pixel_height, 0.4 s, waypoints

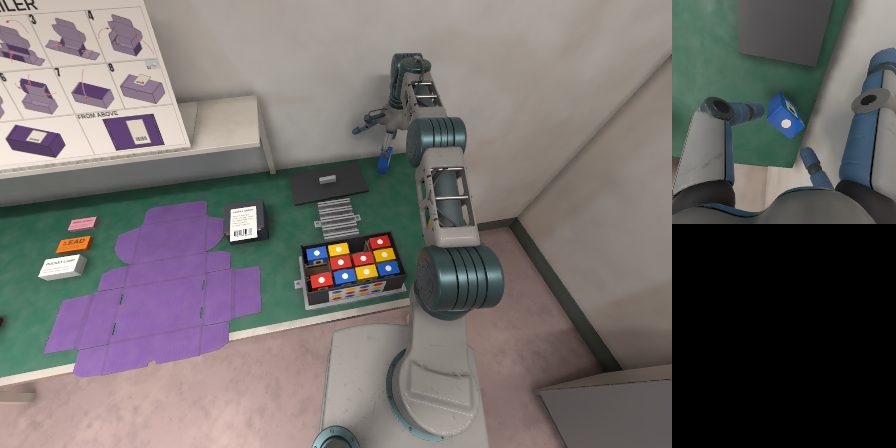R 182 619 748, 0 100 7, 37 -7 93, 76, tips 0 -47 157, 124 0 138, 0 47 157, -124 0 138. Base. Head 7 56. Camera 741, 0 83 56, 100 0 0

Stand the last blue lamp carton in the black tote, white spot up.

R388144117500499500501t500499500i500500500m500500500r501500501 B500500500 E499499
